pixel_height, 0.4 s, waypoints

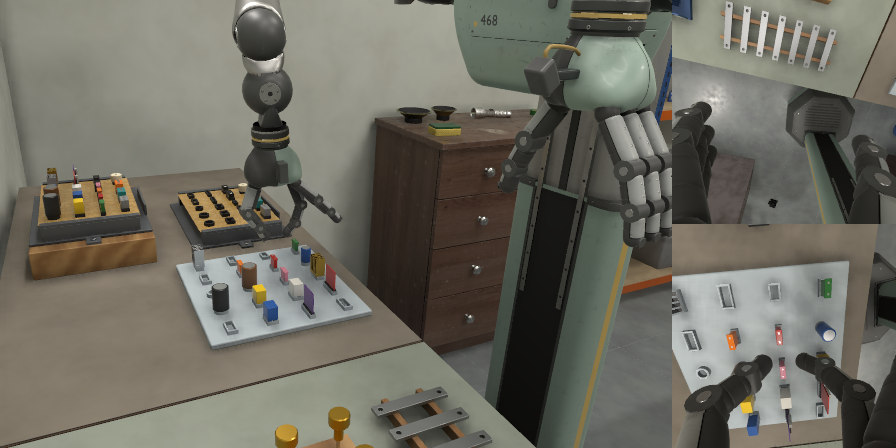R -90 355 864, 5 100 3, 91 -6 42, 21, tips 0 -20 145, 23 102 129, 0 19 147, -23 103 129. L 228 161 491, 1 100 -1, -55 1 84, 126, tips 0 76 145, 23 -74 147, 0 -74 147, -23 -74 147. Base. Camera 433, 1 37 93, 100 -3 0

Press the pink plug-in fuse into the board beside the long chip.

R283255049499500500500t500499500i500499500m500500500 L572198272 B500500500
